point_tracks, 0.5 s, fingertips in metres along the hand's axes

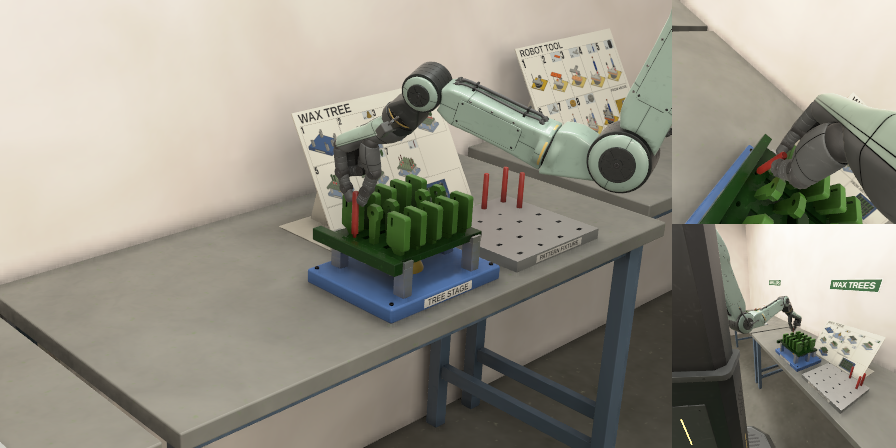R 36 -54 1954, -6 91 41, -75 -31 58, 0, tips 19 41 148, 22 67 150, 8 54 76, -13 51 67. Base. Camera 863, 2 -92 -38
0: (358.9, 131.1, 1.905)
1: (358.9, 194.9, 1.948)
2: (350.3, 191.6, 1.960)
3 thumb: (0.019, 0.041, 0.148)
4 index: (0.022, 0.067, 0.150)
5 middle: (0.008, 0.054, 0.076)
6 ring: (-0.013, 0.051, 0.067)
base: (0.000, 0.000, 0.000)

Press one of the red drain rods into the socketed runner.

0: (359.0, 136.3, 1.910)
1: (358.9, 199.7, 1.954)
2: (350.5, 196.4, 1.966)
3 thumb: (0.021, 0.050, 0.146)
4 index: (0.024, 0.057, 0.147)
5 middle: (0.008, 0.055, 0.076)
6 ring: (-0.013, 0.050, 0.068)
